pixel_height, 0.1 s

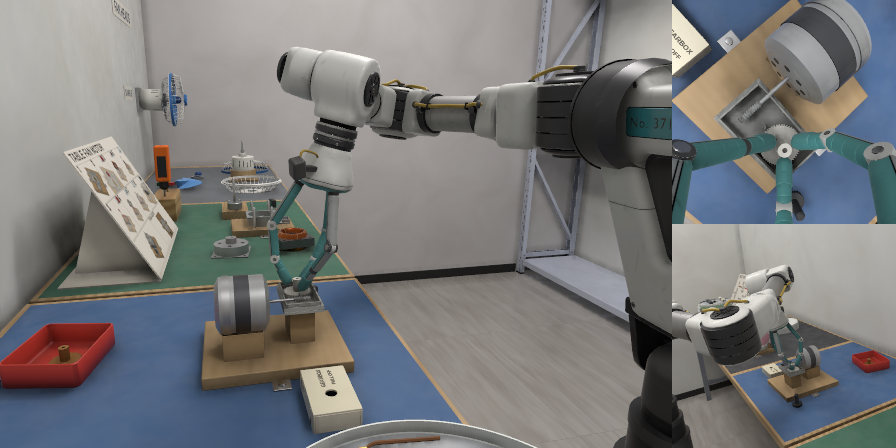R -56 258 687, -25 97 -2, -52 -12 85, 16, tips 0 -15 199, 13 7 200, -12 7 199. Camera 357, 0 24 97, 100 0 0

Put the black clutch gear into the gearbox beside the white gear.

R299264118500502500509t500497500i504502500m495502500
